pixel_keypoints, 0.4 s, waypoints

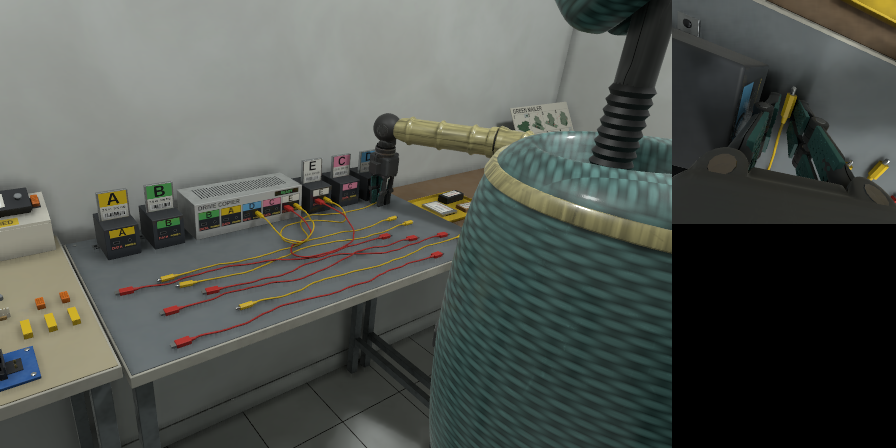R 142 -83 1603, -6 90 44, 64 37 -67, 21. Base. Camera 598, 6 -91 -41

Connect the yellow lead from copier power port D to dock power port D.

R547407500540459496545463504 B500500500
